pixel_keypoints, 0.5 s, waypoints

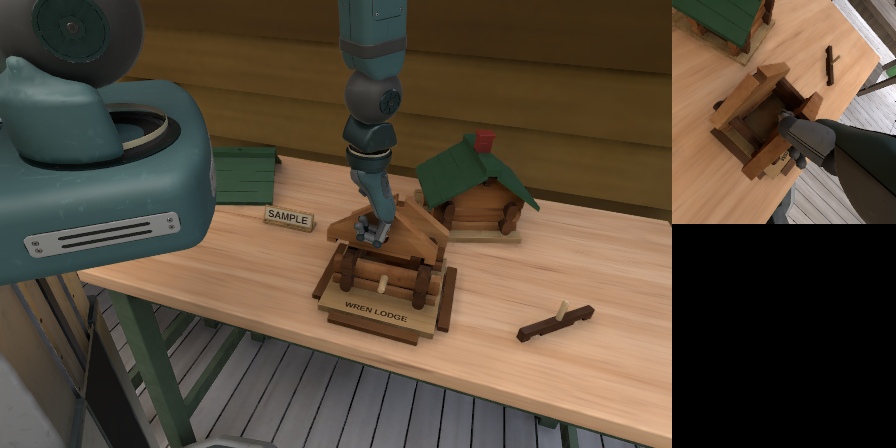R 15 8 696, -60 55 59, 75 64 17, 0, tips 57 89 71, 22 57 85, 5 58 90. Base. Camera 1375, 2 -82 -57

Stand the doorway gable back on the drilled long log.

R565449492511508494521519494t488503497i500500500m500501499
